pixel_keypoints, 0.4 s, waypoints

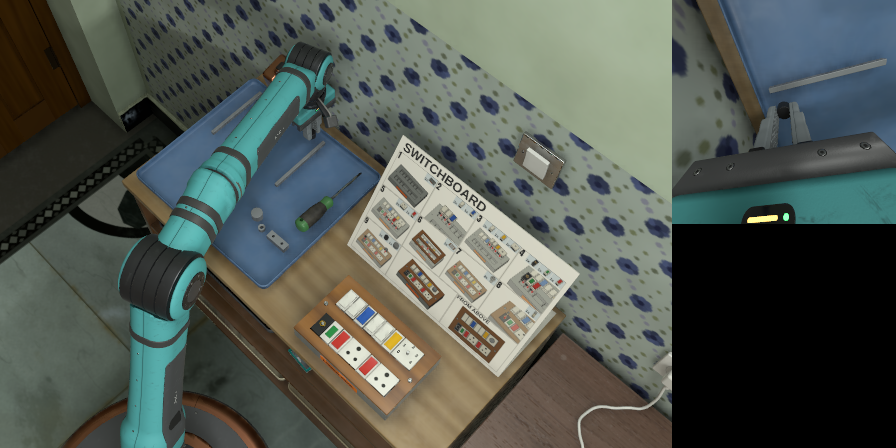R -56 -213 1760, 0 47 88, -70 63 -34, 17. Camera 1500, 0 -47 -88

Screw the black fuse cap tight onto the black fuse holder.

R475348437479392440475402442
